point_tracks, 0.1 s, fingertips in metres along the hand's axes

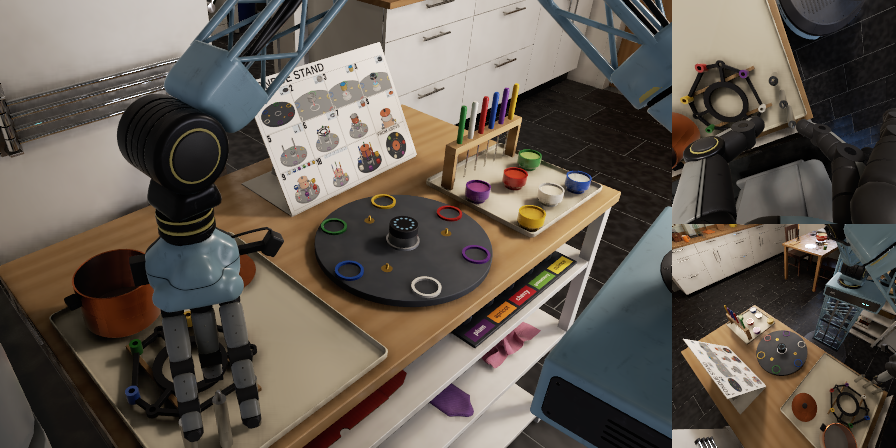R -157 155 716, 1 84 54, 31 51 -80, 43, tips 0 -39 176, 30 124 157, 0 27 178, -30 119 162. Camera 727, 0 -82 -57
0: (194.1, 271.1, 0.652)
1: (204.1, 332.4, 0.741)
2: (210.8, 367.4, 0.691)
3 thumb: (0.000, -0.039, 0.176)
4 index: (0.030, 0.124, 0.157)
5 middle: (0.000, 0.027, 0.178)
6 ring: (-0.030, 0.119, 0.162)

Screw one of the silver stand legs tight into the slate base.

0: (168.6, 298.0, 0.633)
1: (178.2, 362.2, 0.716)
2: (191.6, 390.0, 0.679)
3 thumb: (0.000, -0.030, 0.175)
4 index: (0.030, 0.124, 0.158)
5 middle: (0.000, 0.021, 0.177)
6 ring: (-0.030, 0.124, 0.158)
